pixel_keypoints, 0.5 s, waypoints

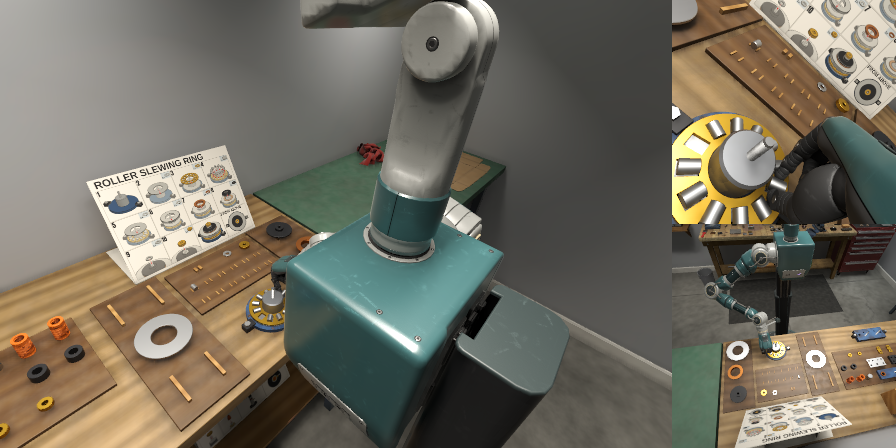R -146 188 966, -13 82 56, -84 -40 38, 2, tips 15 35 125, 16 59 126, 7 44 68, -10 42 60, -21 41 55. Base. Camera 757, 11 -82 -57

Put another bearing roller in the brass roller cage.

R453546517449601503445598499t501505499i500496499m499500501r500500501l500499499 B500500500
